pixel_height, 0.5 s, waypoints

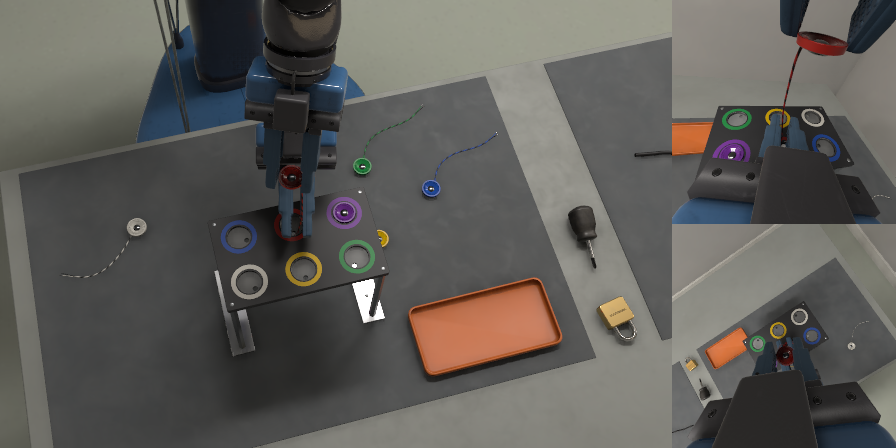R -22 796 406, -7 87 -50, -99 1 14, 27. L -16 917 398, 2 32 -95, -100 0 -2, 13. Camera 1128, 3 91 40, 100 -3 0

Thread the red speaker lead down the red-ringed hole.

R286175326500500500473 L295205218506500500531
